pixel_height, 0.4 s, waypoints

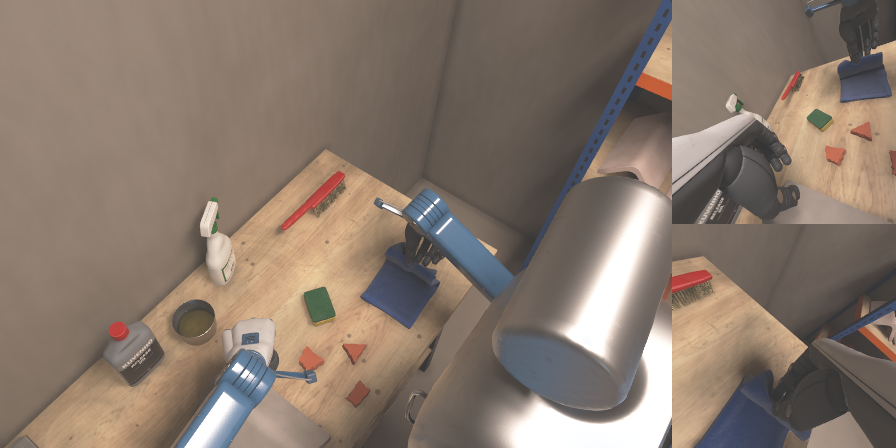R 213 1293 812, -16 96 -24, 52 29 81, 1, tips 20 52 177, 29 76 178, 6 74 179, -18 70 173, -39 73 155. L -148 1207 476, 0 100 0, 13 0 -99, 37, tips 21 -37 177, 30 -96 179, 6 -95 178, -18 -96 172, -39 -99 155. Camera 1401, 0 82 58, 100 -1 0

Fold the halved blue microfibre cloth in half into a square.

R400278069494500503499t505531488i499483493m500490495r500500500l500500500 L266362194500500500501t500501500m500500500r500500500l500500500
